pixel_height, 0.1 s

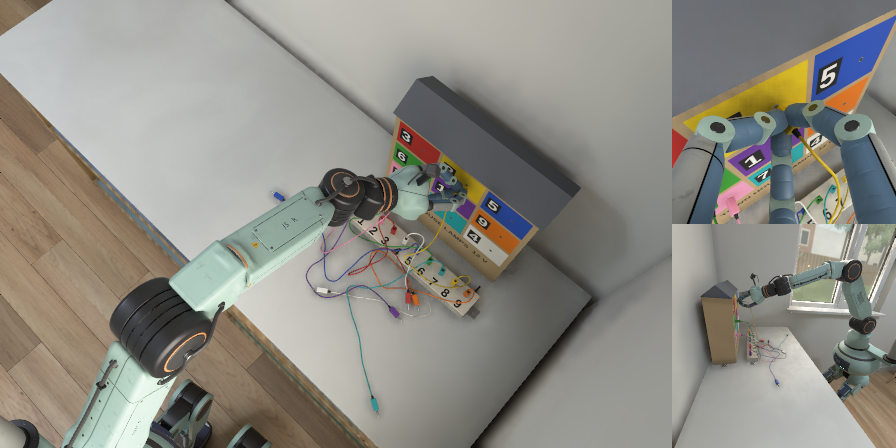R 232 992 476, 88 40 25, 0 52 -85, 2, tips 0 -5 144, 10 4 145, -11 4 145. Base. Camera 1284, 1 92 38, 100 -1 0

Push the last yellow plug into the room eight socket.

R459186291500500500505t500502499i474495483m526494483 B500500500
